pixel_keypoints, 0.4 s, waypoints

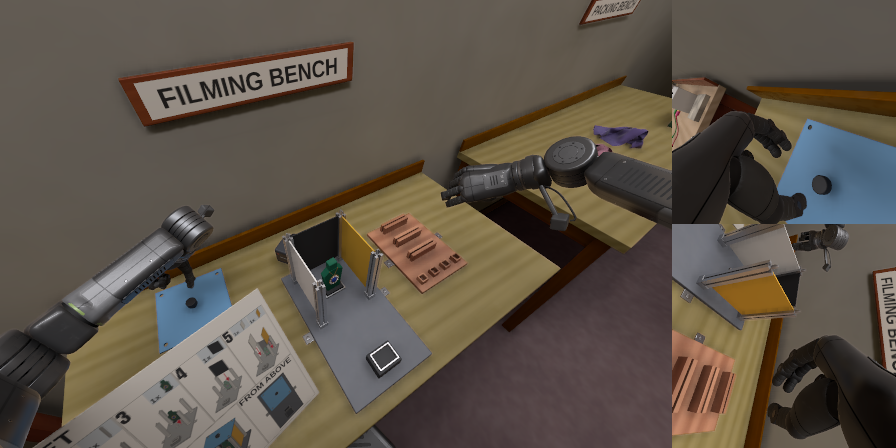R 294 -60 644, -11 11 99, -99 10 -12, 18, tips 15 30 124, 24 63 125, 6 64 125, -10 40 66, -21 39 60. L -402 149 668, -1 79 61, 100 5 -5, 51, tips 15 -14 124, 24 -80 126, 6 -80 125, -10 -40 66, -21 -39 59. Base. Head -2 46. Camera 694, 0 -69 -72

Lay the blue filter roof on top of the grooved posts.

R652444499t500500500i500500500m500500500r500500500l500500500 L336547572363601551339600547t500500500i500501500m500500500r500500500l500500500 B500500500
